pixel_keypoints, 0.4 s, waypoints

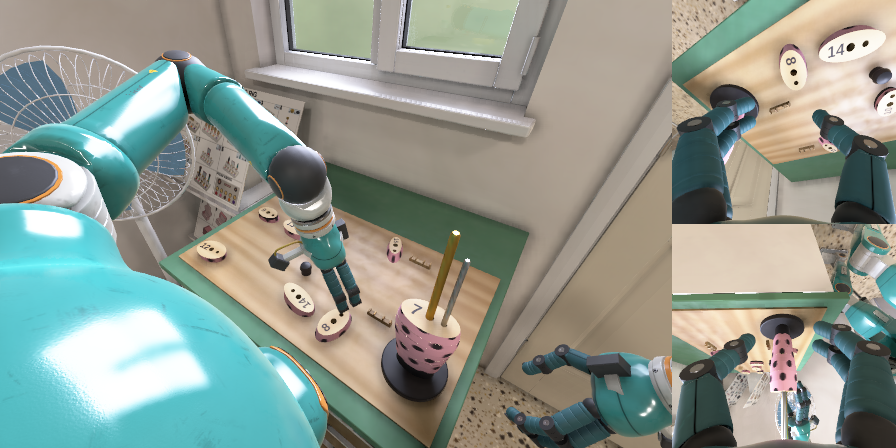R 265 232 413, -46 45 77, -56 52 -64, 64, tips 0 -41 145, 12 40 147, -12 40 147. L 3 108 531, 22 73 65, -40 -54 74, 64, tips 0 41 146, 12 -40 146, -12 -40 146. Base. Camera 564, -1 -78 -63

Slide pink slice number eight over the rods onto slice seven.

R796746500695714497686790504m500500500 L486592645481625613506662655t500500500i500500500m500500500 B500500500
